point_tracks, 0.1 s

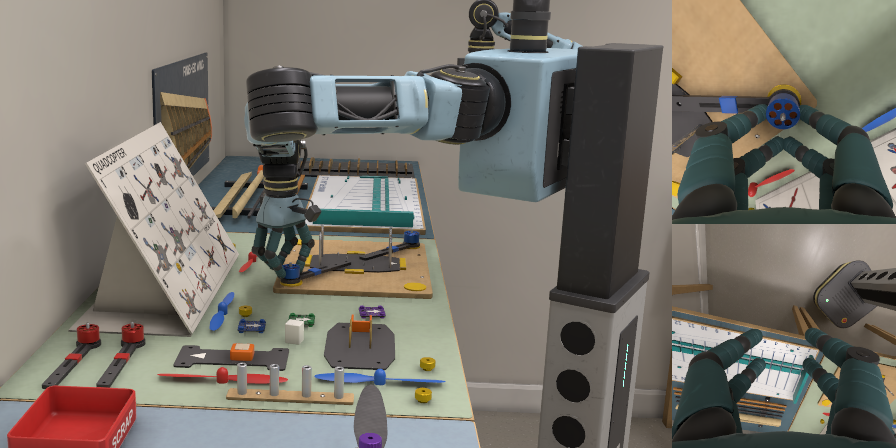R 325 -257 1993, -2 97 26, 19 26 -95, 42, tips 19 -29 131, 19 29 131, -19 29 131, -19 -29 131. L -96 76 1552, 0 96 27, -69 20 -69, 25, tips 19 20 130, 19 -22 131, -19 -6 126, -19 6 126. Base. Camera 509, 2 -97 -26
0: (479.6, 58.3, 1.962)
1: (471.5, 109.4, 2.022)
2: (480.9, 113.1, 1.963)
3: (0.019, -0.029, 0.131)
4: (0.019, 0.029, 0.131)
5: (-0.019, 0.029, 0.131)
6: (-0.019, -0.029, 0.131)
10: (280.2, 200.4, 1.520)
11: (272.2, 268.3, 1.537)
12: (290.9, 262.4, 1.568)
13: (0.019, 0.020, 0.130)
14: (0.019, -0.022, 0.131)
15: (-0.019, -0.006, 0.126)
16: (-0.019, 0.006, 0.126)
base: (0.000, 0.000, 0.000)

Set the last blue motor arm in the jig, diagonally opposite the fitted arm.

0: (479.7, 58.2, 1.962)
1: (471.6, 109.4, 2.022)
2: (481.0, 113.1, 1.963)
3: (0.019, -0.030, 0.131)
10: (280.4, 200.5, 1.520)
11: (275.4, 267.4, 1.542)
12: (288.2, 263.4, 1.563)
13: (0.019, 0.016, 0.129)
14: (0.019, -0.015, 0.129)
15: (-0.019, -0.004, 0.125)
16: (-0.019, 0.004, 0.125)
